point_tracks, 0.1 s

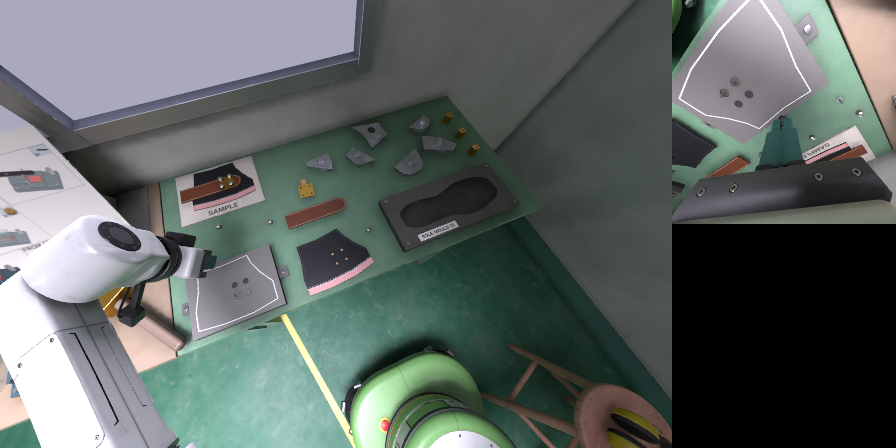R -274 80 478, 2 19 98, -99 -14 5, 3. Base. Head -22 67. Camera 552, 0 -39 -92
0: (163.2, 258.4, 0.361)
1: (211.7, 261.3, 0.478)
2: (201.4, 259.8, 0.479)
base: (0.000, 0.000, 0.000)
head: (-0.385, 1.169)

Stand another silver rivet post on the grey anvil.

0: (182.3, 277.2, 0.355)
1: (226.5, 275.5, 0.472)
2: (217.4, 274.1, 0.473)
head: (-0.384, 1.168)
